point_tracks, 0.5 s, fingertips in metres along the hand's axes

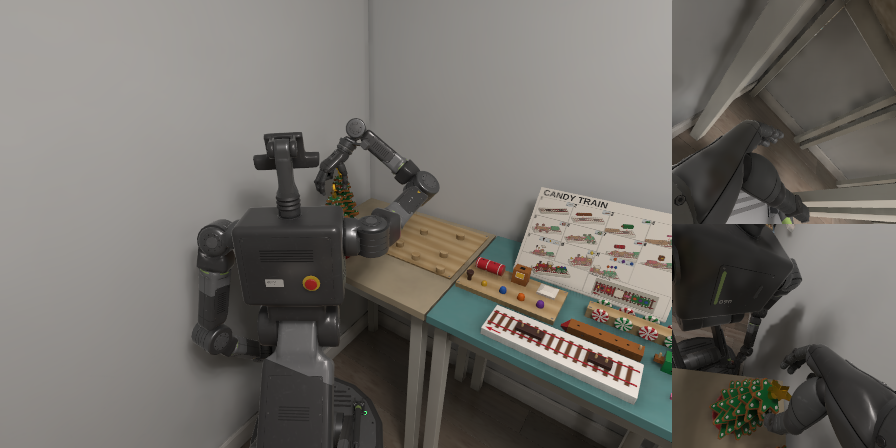R -9 -126 1341, 5 87 49, -91 24 -33, 69, tips 15 5 124, 23 89 126, 6 89 126, -10 40 66, -22 39 60. L -77 510 1509, 95 27 -13, -18 17 -97, 96, tips 15 12 123, 21 -106 124, 4 -106 125, -13 -107 122, -28 -104 102. Base. Camera 1670, -6 -87 -49
0: (330.6, 155.7, 1.282)
1: (343.8, 185.3, 1.356)
2: (321.1, 190.5, 1.326)
3 thumb: (0.015, 0.005, 0.124)
4 index: (0.023, 0.089, 0.126)
5 middle: (0.006, 0.089, 0.126)
6 ring: (-0.010, 0.040, 0.066)
7 little: (-0.022, 0.039, 0.060)
10: (288.1, 340.1, 1.524)
11: (312.5, 356.9, 1.453)
12: (319.2, 342.4, 1.565)
13 thumb: (0.015, 0.012, 0.123)
14 index: (0.021, -0.106, 0.124)
15 middle: (0.004, -0.106, 0.125)
16 ring: (-0.013, -0.107, 0.122)
17 little: (-0.028, -0.104, 0.102)
base: (0.000, 0.000, 0.000)

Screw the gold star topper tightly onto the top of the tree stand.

0: (331.1, 155.4, 1.285)
1: (342.4, 185.5, 1.354)
2: (323.7, 189.3, 1.334)
3 thumb: (0.015, 0.016, 0.124)
4 index: (0.023, 0.079, 0.126)
5 middle: (0.006, 0.078, 0.126)
6 ring: (-0.010, 0.040, 0.065)
10: (288.1, 340.2, 1.524)
11: (312.5, 356.9, 1.453)
12: (319.2, 342.4, 1.565)
